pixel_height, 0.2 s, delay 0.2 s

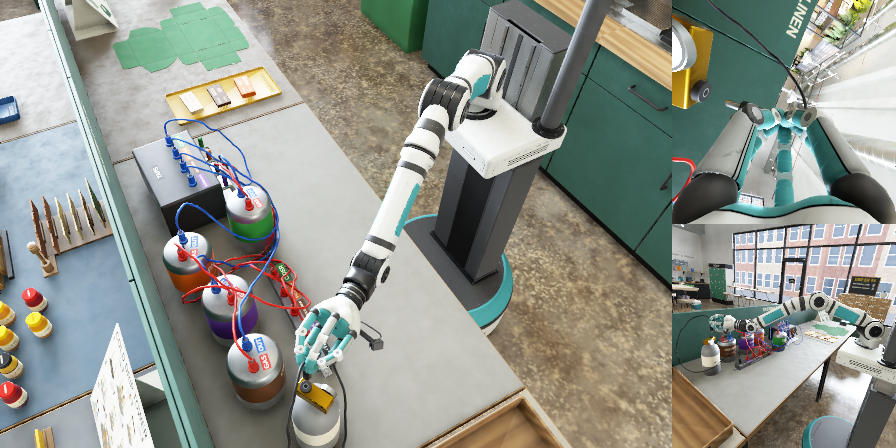R -54 939 421, -50 1 -87, -41 -88 23, 8, tips 0 -11 146, 5 -2 143, 9 7 146, -7 11 147, -14 -4 146. Base. Camera 1285, 0 78 63, 100 0 0

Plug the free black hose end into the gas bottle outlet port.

R305365341500501500492t500515490i485505489m484484485r514480484l523508485 B500500500
